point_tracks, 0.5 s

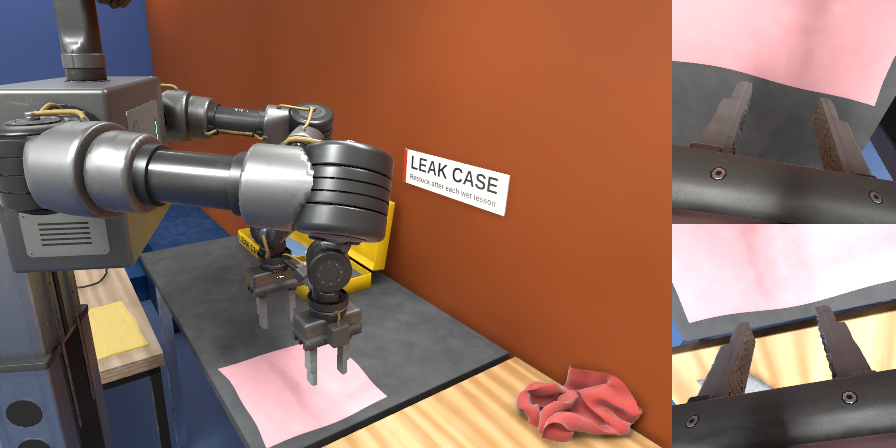R -15 260 837, -1 94 34, 85 -17 50, 50. L -125 199 1002, -1 94 34, -85 17 -50, 50. Base. Camera 1427, 1 -94 -34
0: (326.9, 310.5, 0.797)
1: (308.9, 376.7, 0.820)
2: (343.2, 363.9, 0.855)
10: (273.9, 265.2, 0.962)
11: (260.5, 321.5, 0.985)
12: (290.8, 312.5, 1.020)
base: (0.000, 0.000, 0.000)

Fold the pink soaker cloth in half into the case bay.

0: (327.0, 347.7, 0.823)
1: (309.6, 410.9, 0.846)
2: (342.8, 397.1, 0.881)
10: (275.0, 297.5, 0.988)
11: (261.9, 351.5, 1.011)
12: (291.4, 341.7, 1.046)
